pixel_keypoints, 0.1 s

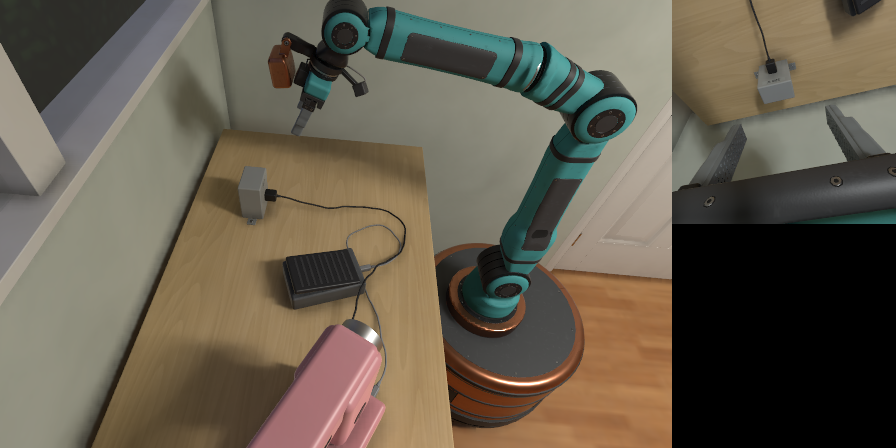R -78 -235 922, -43 57 70, -8 75 -66, 85. Base. Camera 879, 6 -66 -75

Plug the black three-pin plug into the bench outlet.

R486272500468315509460366491 B500500500
